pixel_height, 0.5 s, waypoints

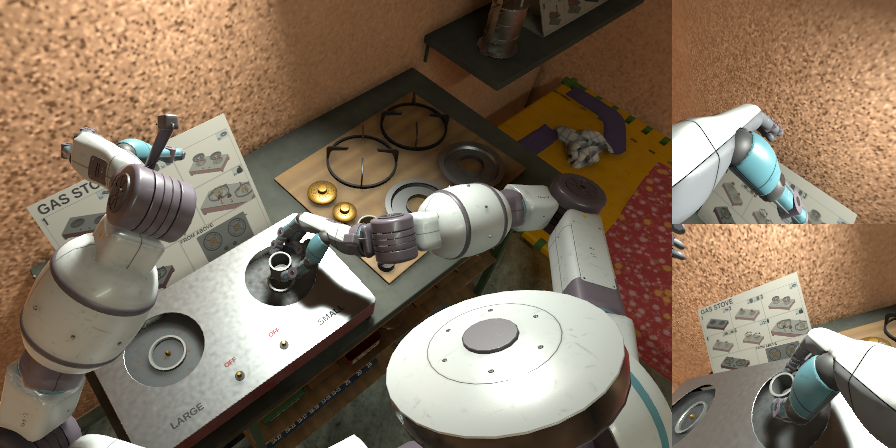R -96 897 559, -70 64 -34, -44 -1 90, 25, tips 21 26 153, 22 87 155, 9 56 78. L -323 601 592, 3 61 79, 99 11 -12, 119, tips 21 13 152, 30 -130 154, 6 -130 154. Camera 1013, 1 81 59, 100 -2 0

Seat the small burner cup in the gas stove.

R281266100500500500485t501512498i501488498m500500500 L131145412
